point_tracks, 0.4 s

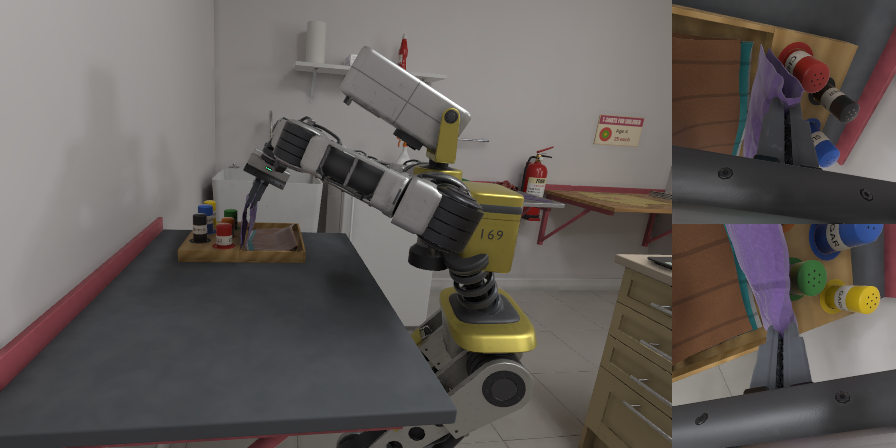R -254 -102 1223, -44 90 2, -87 -42 -25, 2. L -224 -53 1034, -47 87 16, -87 -43 -25, 3. Base. Camera 363, 6 -97 -25
0: (270.5, 155.6, 1.220)
1: (257.0, 191.9, 1.225)
2: (250.3, 188.7, 1.220)
10: (270.3, 162.2, 1.015)
11: (246.1, 200.9, 1.031)
12: (254.1, 204.7, 1.036)
base: (0.000, 0.000, 0.000)

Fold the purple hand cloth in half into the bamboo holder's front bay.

0: (276.1, 161.8, 1.228)
1: (261.7, 197.4, 1.233)
2: (254.7, 193.8, 1.227)
10: (277.1, 169.8, 1.022)
11: (251.2, 207.1, 1.037)
12: (259.7, 211.4, 1.043)
